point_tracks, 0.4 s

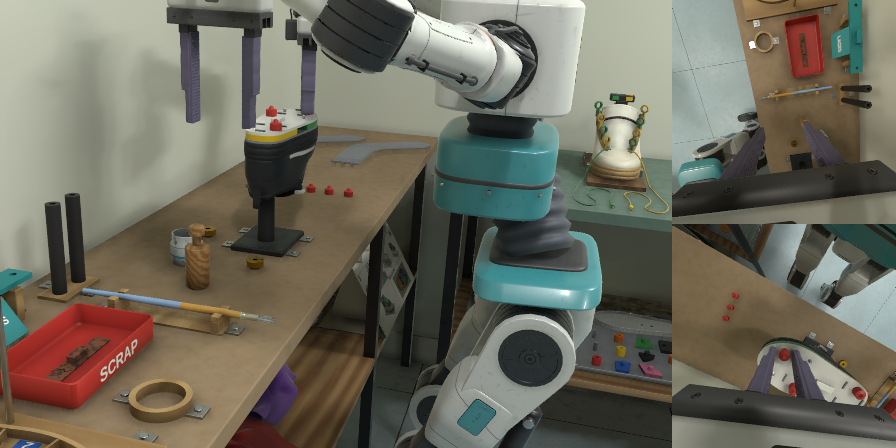R -55 -227 1429, -4 95 32, 6 32 -94, 30. L -155 -145 1004, -4 94 33, -96 -13 25, 70. Base. Camera 485, 4 -95 -32
0: (308.3, 40.4, 1.390)
1: (306.0, 102.4, 1.453)
2: (306.8, 106.9, 1.406)
10: (219.1, 22.9, 0.965)
11: (189.4, 111.8, 1.015)
12: (250.8, 118.1, 0.993)
base: (0.000, 0.000, 0.000)

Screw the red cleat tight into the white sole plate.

0: (308.4, 40.3, 1.390)
1: (306.6, 103.7, 1.438)
2: (306.4, 105.4, 1.419)
